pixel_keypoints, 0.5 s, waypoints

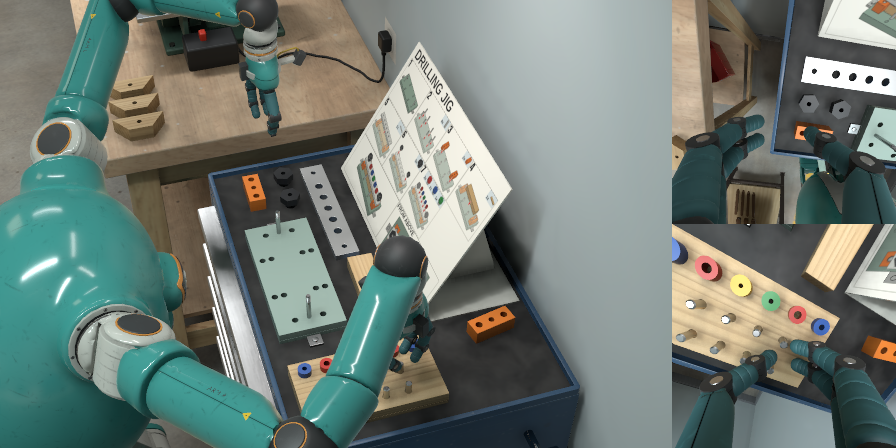R 103 204 1597, 6 65 76, 69 -57 44, 14, tips 0 -16 145, 12 15 146, -12 15 146. L -129 -196 1940, 2 72 69, 37 64 -68, 43, tips 0 31 145, 12 -29 147, -12 -29 147. Base. Camera 1313, -2 -73 -69

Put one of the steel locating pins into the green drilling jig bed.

R563643511556722510573698511t500500500i500500500m500500500 L426262500436357499424327501t500501500i500500500m500500500 B500500500
